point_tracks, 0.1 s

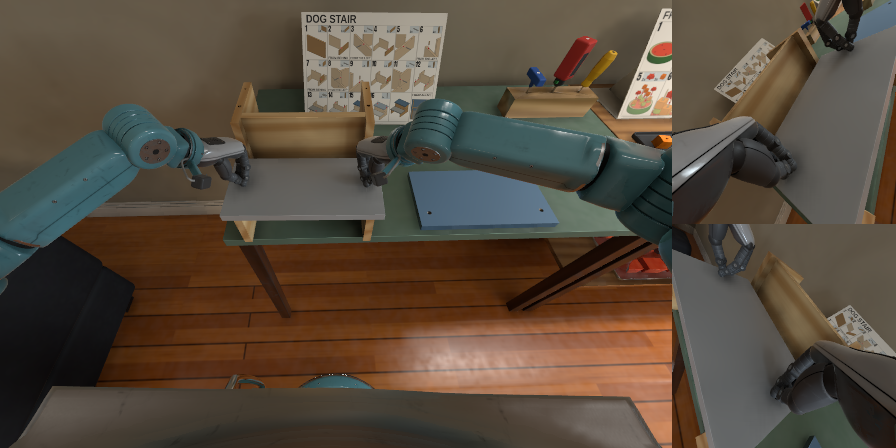R 70 -93 593, -1 54 84, -49 -73 47, 0, tips 13 47 121, 21 44 123, 4 48 123. L -209 -92 593, 2 53 85, -47 75 -46, 0, tips 13 -50 121, 21 -47 123, 4 -48 123. Base. Camera 1371, 0 -56 -83
0: (374.7, 135.3, 0.492)
1: (369.8, 183.2, 0.588)
2: (364.7, 177.2, 0.598)
3: (0.013, 0.047, 0.121)
4: (0.021, 0.044, 0.123)
5: (0.004, 0.048, 0.123)
10: (218.2, 136.7, 0.491)
11: (236.3, 183.8, 0.588)
12: (242.1, 177.5, 0.597)
13: (0.013, -0.050, 0.121)
14: (0.021, -0.047, 0.123)
15: (0.004, -0.048, 0.123)
base: (0.000, 0.000, 0.000)

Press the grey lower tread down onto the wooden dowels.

0: (373.7, 146.5, 0.514)
1: (370.1, 191.9, 0.608)
2: (365.2, 186.1, 0.618)
3: (0.022, 0.084, 0.096)
4: (0.018, 0.020, 0.107)
5: (0.006, 0.034, 0.116)
10: (222.5, 148.7, 0.513)
11: (238.0, 193.5, 0.608)
12: (243.7, 187.5, 0.618)
13: (0.022, -0.086, 0.096)
14: (0.018, -0.023, 0.107)
15: (0.005, -0.035, 0.116)
